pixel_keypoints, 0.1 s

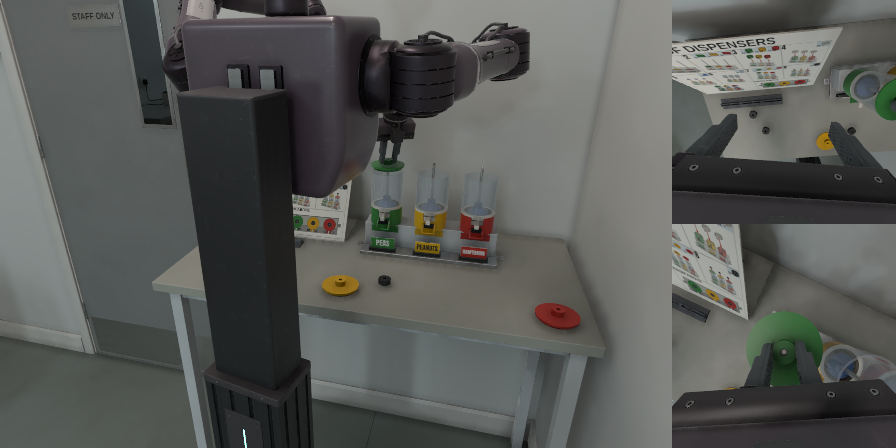R 149 -187 1323, -7 75 65, 97 -11 22, 26. L -78 -333 1365, 2 92 39, 90 16 -41, 110. Base. Camera 1491, -2 -92 -39

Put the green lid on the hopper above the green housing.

R557346500547402503554401498 L471267500 B500500500
